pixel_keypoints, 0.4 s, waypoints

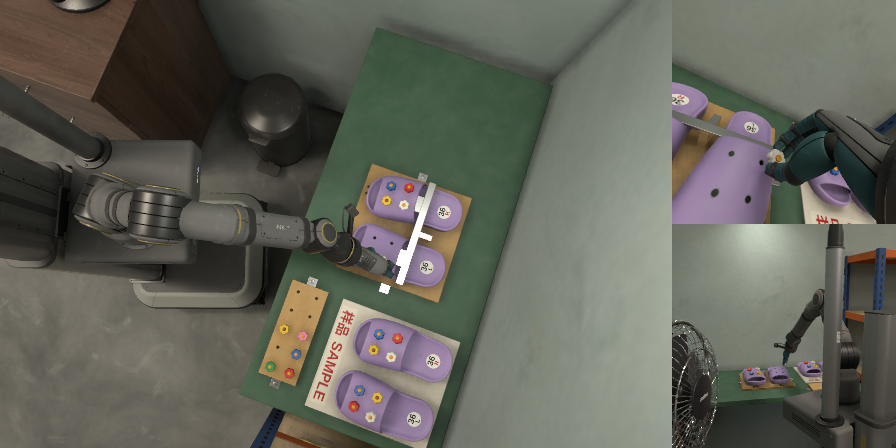R 106 84 1123, 29 4 96, 76 59 -26, 17, tips 12 23 105, 18 52 106, 3 53 105. Base. Camera 1236, 0 -15 -99

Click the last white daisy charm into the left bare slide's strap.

R536554522545548518552557522t501512497i500493498m500495498
